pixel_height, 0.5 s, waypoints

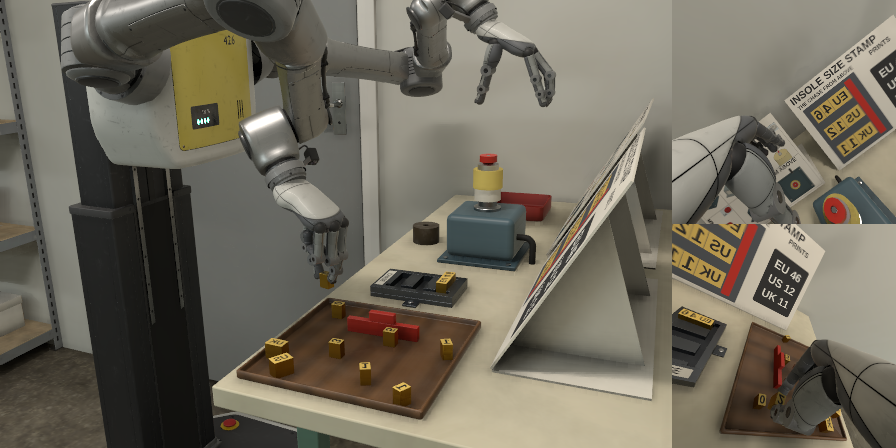R -30 355 965, 0 100 0, 67 0 -74, 4, tips 16 35 134, 17 64 135, 7 47 72, -11 45 63. L 322 131 1255, 0 100 0, -88 0 47, 104, tips 9 10 133, 25 -112 135, 6 -113 135, -11 -113 131. Base. Camera 435, -1 28 96, 100 4 0

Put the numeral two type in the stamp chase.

R359262080500598500496t502515495i503486495m500501496r500501497 L510098304 B500500500
